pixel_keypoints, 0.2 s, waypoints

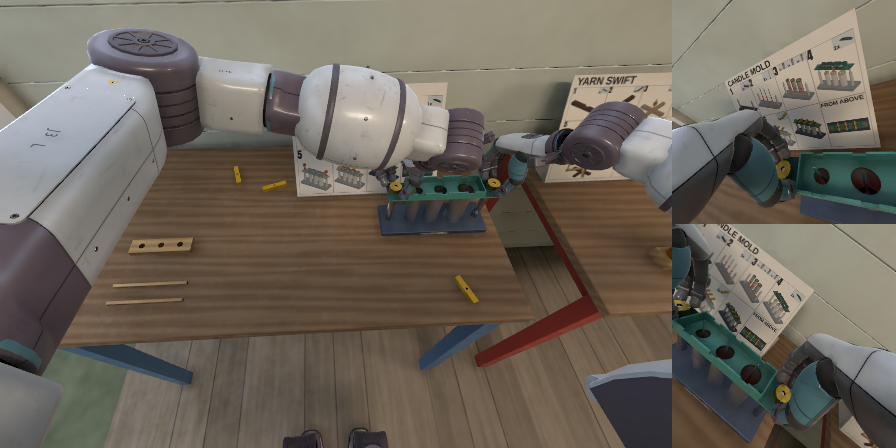R 391 -105 728, 0 57 82, -21 -80 56, 36, tips 22 30 154, 34 86 154, 9 86 155. L 147 -94 723, 0 57 82, 56 68 -47, 36, tips 21 -30 153, 33 -86 155, 9 -86 154. Base. Head -3 55. Camera 694, 0 -57 -82

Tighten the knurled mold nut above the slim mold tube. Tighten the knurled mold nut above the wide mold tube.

R682377499664450496651422502t500500500i500500500m500500500 L568384500567453498550430502t501501500i500500500m500499500 B500500500 E500500
